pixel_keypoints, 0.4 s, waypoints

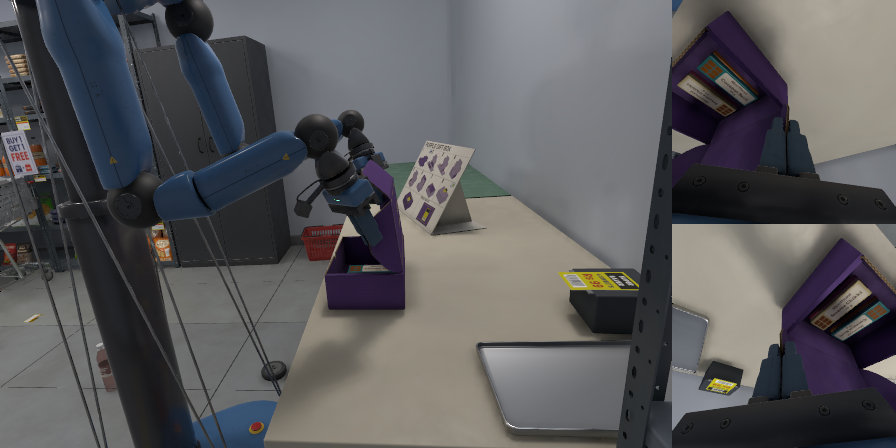R 70 25 752, 46 78 41, -55 -11 83, 6. L 125 -68 1050, 38 92 -3, 79 -31 53, 6. Base. Camera 1222, -9 -95 -28

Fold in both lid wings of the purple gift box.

R498440544531515528527513524 L519405479541463486538465487 B500500500
